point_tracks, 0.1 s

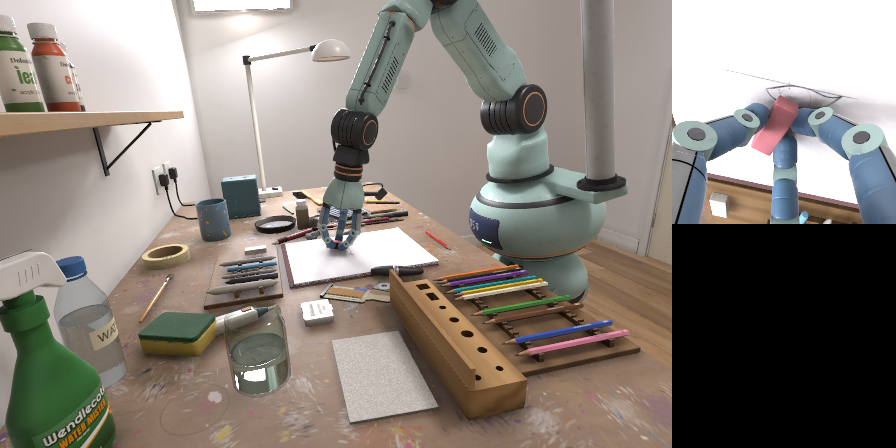R 4 40 847, -14 92 36, -15 34 -93, 15, tips 0 -20 150, 11 7 148, -10 7 148. Base. Camera 328, -7 -95 -30
0: (344.3, 190.1, 0.804)
1: (337.7, 237.8, 0.863)
2: (335.5, 243.7, 0.831)
3: (0.000, -0.020, 0.150)
4: (0.011, 0.007, 0.148)
5: (-0.010, 0.007, 0.148)
base: (0.000, 0.000, 0.000)

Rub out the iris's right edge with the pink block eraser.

0: (347.9, 190.6, 0.801)
1: (340.6, 239.6, 0.854)
2: (339.3, 243.1, 0.835)
3: (0.000, -0.005, 0.144)
4: (0.005, -0.004, 0.143)
5: (-0.004, -0.004, 0.142)
